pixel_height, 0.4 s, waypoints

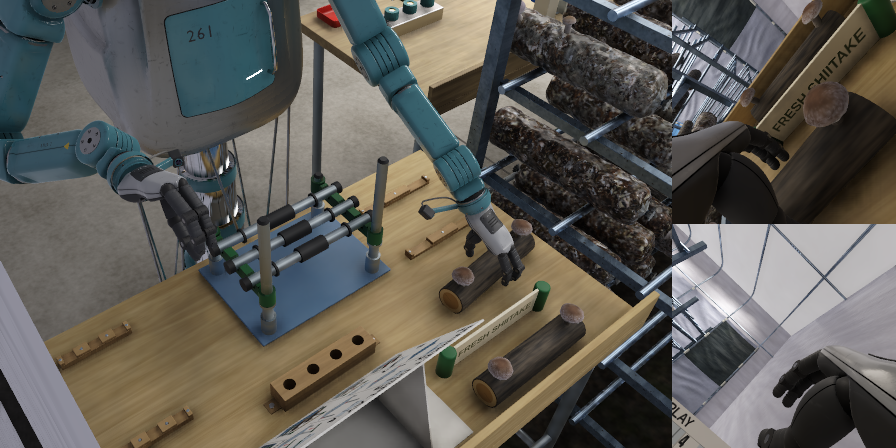R -157 674 632, 51 57 -64, 36 -82 -44, 35, tips 15 22 124, 24 72 125, 6 72 126. L 338 1026 929, 12 98 12, -70 0 71, 78, tips 15 0 124, 24 -93 125, 7 -94 125. Base. Camera 1066, 2 70 71, 100 -3 0

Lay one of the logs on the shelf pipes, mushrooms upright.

R198245391500500500499t500500500i500499500m500500500 L488267027500500500498t500498500i499502500m500501500 B500500500
